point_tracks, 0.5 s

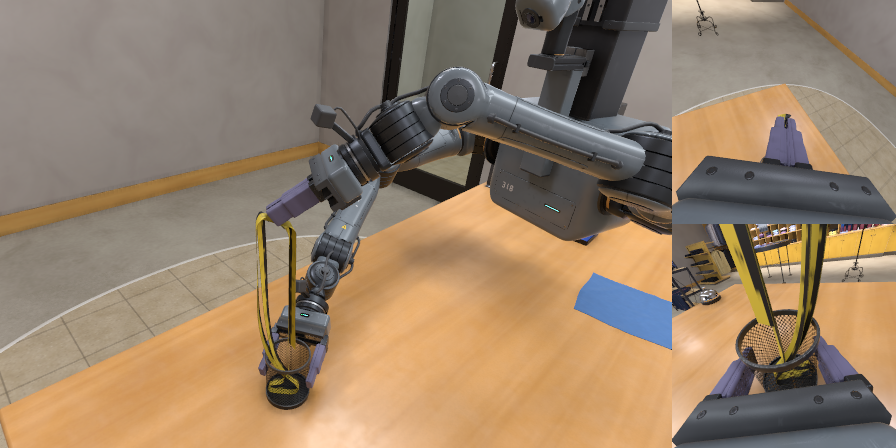R -89 271 778, -27 71 -64, -96 -18 21, 80. L -84 -17 619, -84 52 15, -14 -48 86, 3. Base. Camera 669, 6 -88 -48
0: (307.0, 315.4, 0.855)
1: (312.2, 378.6, 0.767)
2: (260.8, 364.9, 0.789)
10: (347.2, 166.5, 0.601)
11: (277.1, 207.8, 0.629)
12: (277.6, 215.1, 0.609)
base: (0.000, 0.000, 0.000)

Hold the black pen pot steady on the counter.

0: (307.1, 315.5, 0.855)
1: (311.1, 378.4, 0.768)
2: (261.7, 365.1, 0.788)
10: (339.9, 213.8, 0.630)
11: (280.0, 255.7, 0.669)
12: (279.2, 262.7, 0.652)
